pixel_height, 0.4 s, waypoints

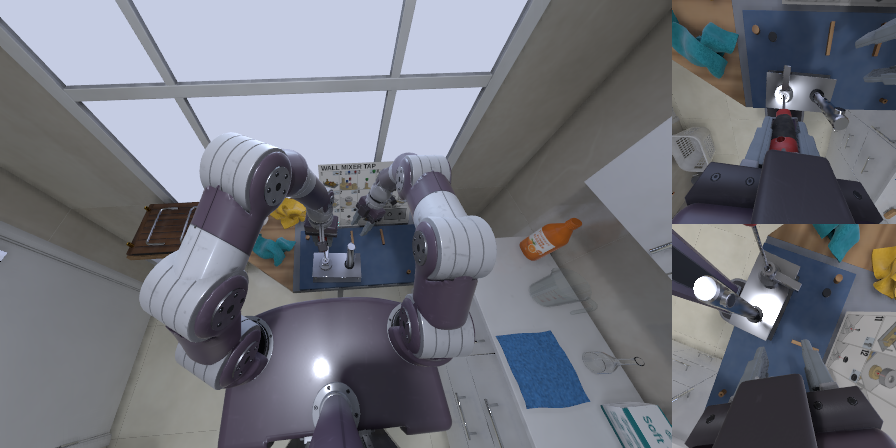R 90 732 451, -34 91 -22, -57 -1 82, 48. L -42 657 351, 1 100 0, 100 -1 -10, 33. Base. Camera 927, 0 84 54, 100 0 0

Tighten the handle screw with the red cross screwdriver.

R358226196 L322241266500596500490 B500500500
